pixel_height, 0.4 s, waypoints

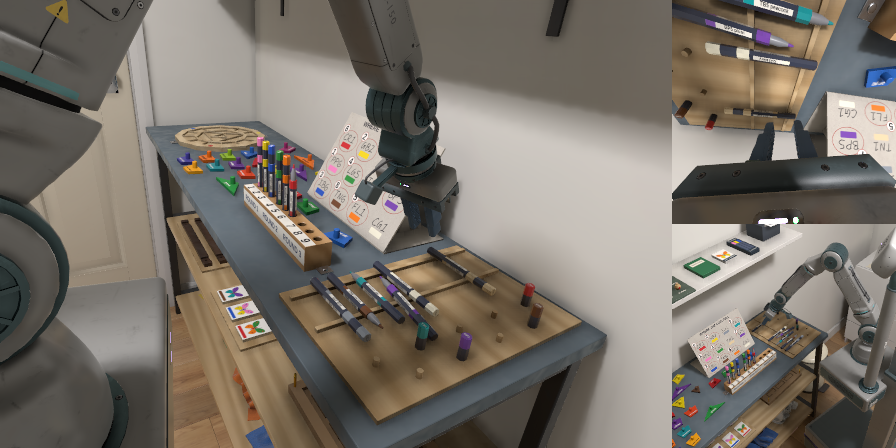R 160 285 616, 33 88 34, -72 0 69, 26. Base. Camera 391, 3 43 90, 100 -7 0

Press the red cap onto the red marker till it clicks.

R526259085482529523500 B500500500
